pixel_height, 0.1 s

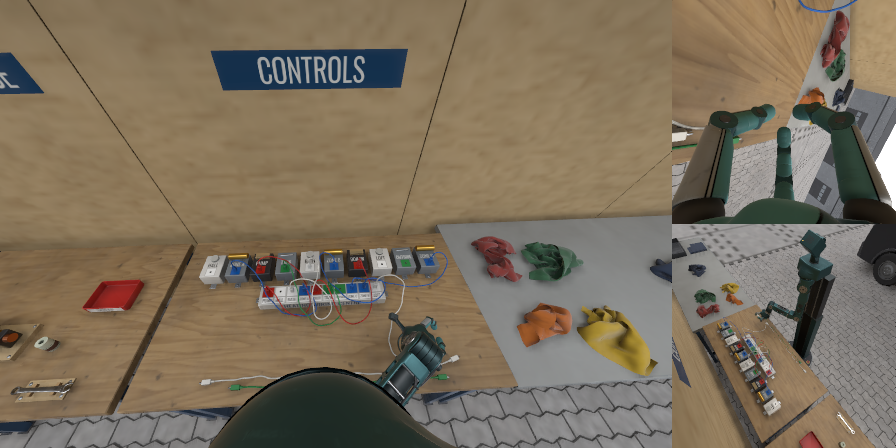R 304 750 245, 69 61 40, 69 -72 -10, 25, tips 0 -21 153, 18 10 153, -18 11 152. Base. Camera 876, 0 72 70, 100 0 0

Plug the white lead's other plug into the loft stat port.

R436339115516530513501t500500500i501500500m500500500 B500500500
